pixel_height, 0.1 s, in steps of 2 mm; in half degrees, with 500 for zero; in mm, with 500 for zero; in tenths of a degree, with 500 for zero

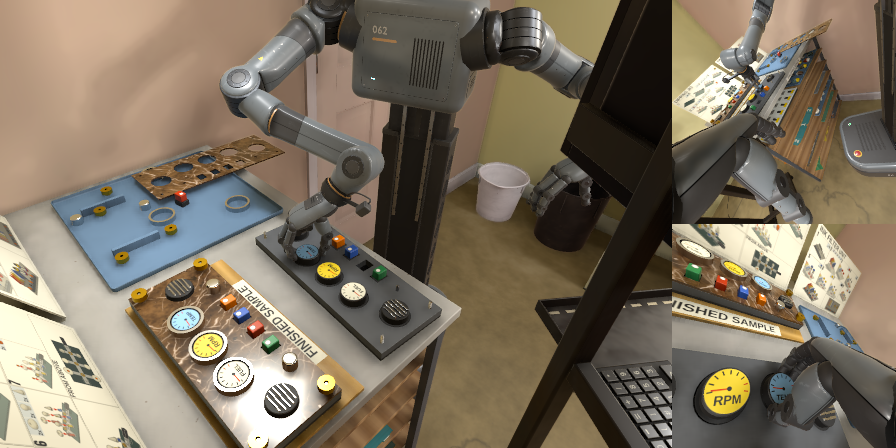R -52 611 718, 0 100 0, -99 0 -13, 42, tips 17 17 124, 26 76 125, 6 76 124, -13 42 57. L 496 531 800, 0 100 0, 100 0 8, 96, tips 17 13 122, 29 -106 123, 6 -107 125, -18 -107 121. Base. Camera 1533, 1 60 80, 100 -1 0

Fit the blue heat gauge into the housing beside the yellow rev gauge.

R306251461500500500485t501510499i500495499m500496499r500501500 L559201501 B500500500
